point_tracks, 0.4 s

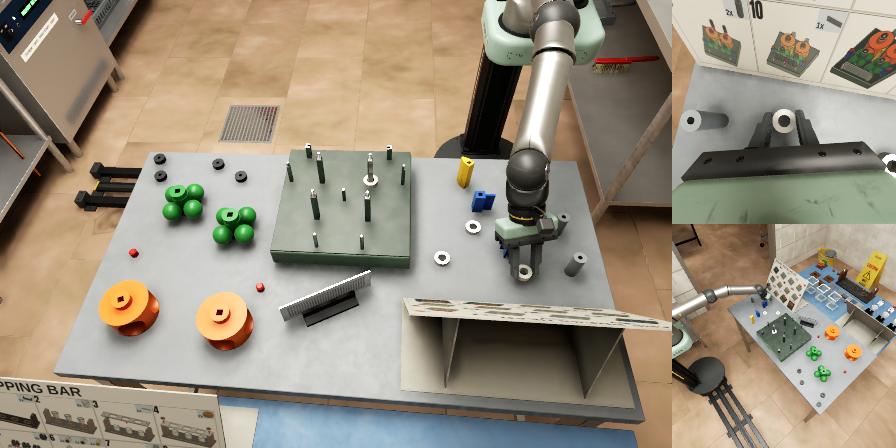R 398 97 970, 15 90 42, -98 18 -4, 32. Base. Camera 912, -7 -57 -82
0: (525.2, 217.8, 0.920)
1: (535.7, 266.7, 0.971)
2: (511.7, 271.3, 0.969)
base: (0.000, 0.000, 0.000)

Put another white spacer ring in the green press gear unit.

0: (523.6, 171.8, 0.874)
1: (535.4, 224.2, 0.927)
2: (516.1, 230.1, 0.923)
